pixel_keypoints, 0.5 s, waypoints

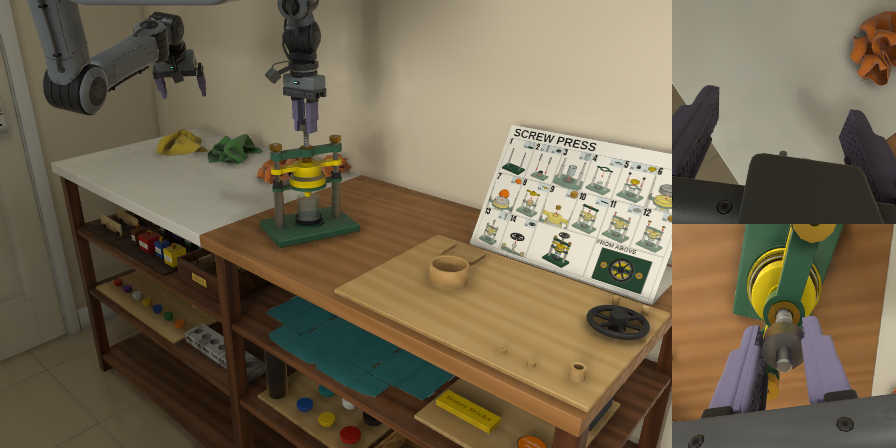R -72 -234 1475, 2 92 40, -77 -24 59, 29. L -408 -357 1650, -1 53 85, 100 -7 5, 94. Base. Camera 648, -2 -92 -40

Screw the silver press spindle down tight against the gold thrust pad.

R467278500469356504470352496 L338250500 B500500500
